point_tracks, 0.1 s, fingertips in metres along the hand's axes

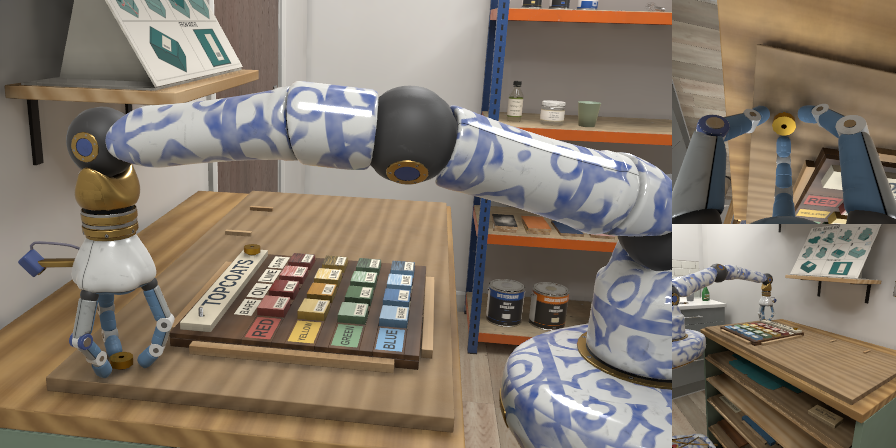R -251 153 815, -1 96 28, 46 -24 85, 37, tips 0 -27 147, 23 13 147, -23 13 147. Base. Camera 418, 3 -96 -28
0: (112.2, 257.0, 0.782)
1: (101.9, 364.4, 0.791)
2: (137.4, 344.7, 0.840)
3 thumb: (0.000, -0.027, 0.147)
4 index: (0.023, 0.013, 0.147)
5 middle: (-0.023, 0.013, 0.147)
base: (0.000, 0.000, 0.000)

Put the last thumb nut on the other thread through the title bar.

0: (112.2, 257.1, 0.782)
1: (103.5, 363.5, 0.793)
2: (135.9, 345.5, 0.837)
3 thumb: (0.000, -0.022, 0.147)
4 index: (0.019, 0.011, 0.147)
5 middle: (-0.018, 0.011, 0.147)
